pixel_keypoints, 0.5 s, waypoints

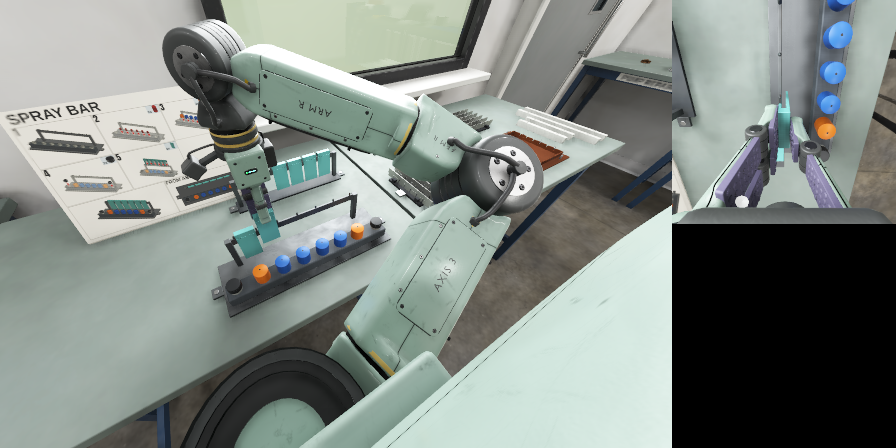R -145 -23 441, 0 67 74, 49 65 -58, 11. Base. Camera 451, 0 -67 -74

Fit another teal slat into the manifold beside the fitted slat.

R409404523425478512428487526 B500500500
